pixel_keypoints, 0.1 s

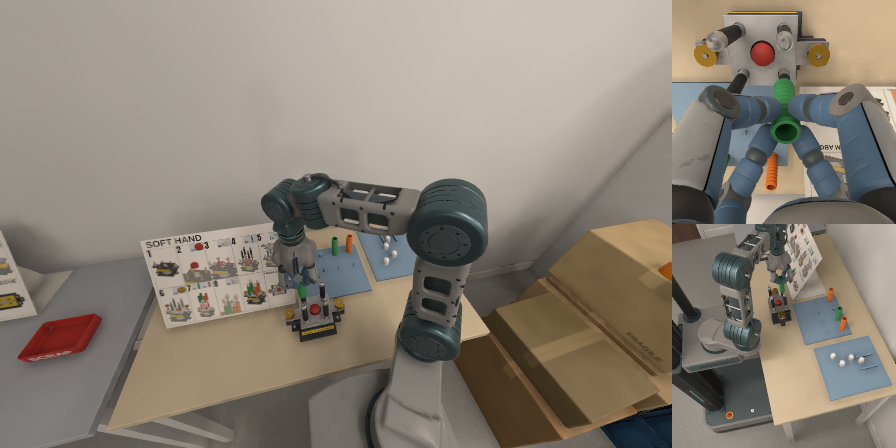R -100 149 616, 0 74 67, -84 -36 40, 18, tips 0 -16 157, 18 0 157, 0 21 156, -19 0 157. Base. Camera 748, 0 -75 -67

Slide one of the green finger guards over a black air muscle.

R460548535467591536462586526t500516491i474500484m500475485r526500485 B500500500
